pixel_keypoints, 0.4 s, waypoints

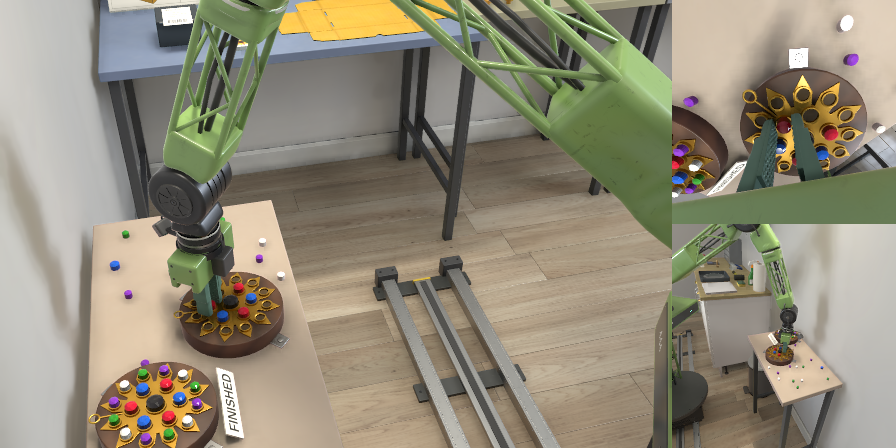R -198 132 1123, 0 78 63, 36 -58 73, 20. Camera 839, 0 -78 -63

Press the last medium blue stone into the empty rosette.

R365526492365628490381598495
